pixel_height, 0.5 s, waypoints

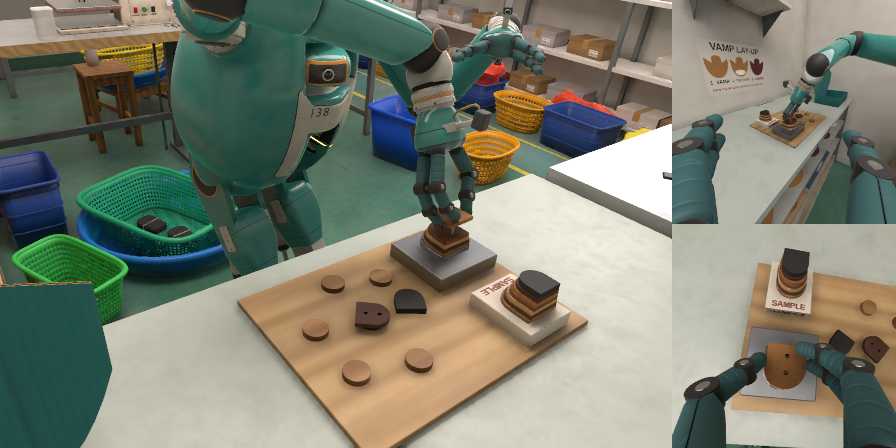R 192 380 673, 26 87 -42, -71 -12 -70, 36, tips 0 -27 145, 12 20 145, -12 31 147. L 316 249 1018, -29 7 -95, -95 4 29, 126, tips 0 75 145, 12 -74 147, -12 -74 147. Base. Camera 482, 3 52 85, 100 -5 0

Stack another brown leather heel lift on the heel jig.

R453213095498500499485t500504500i500500500m500495499 L497059233
